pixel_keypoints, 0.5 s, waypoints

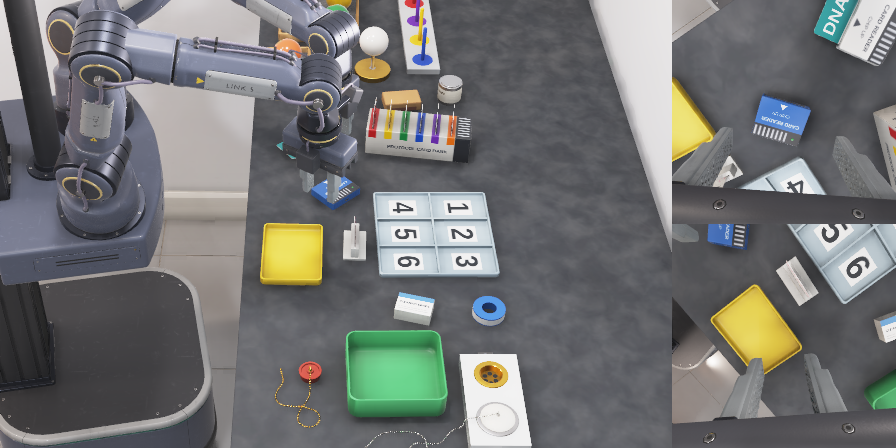R -25 -58 1817, 0 67 74, 85 39 -35, 36. L -11 -149 2013, -3 73 68, 56 -55 62, 90. Camera 1380, 2 -73 -68

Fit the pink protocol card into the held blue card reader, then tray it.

R515382522497452519530459526 L499335514518394511475432516
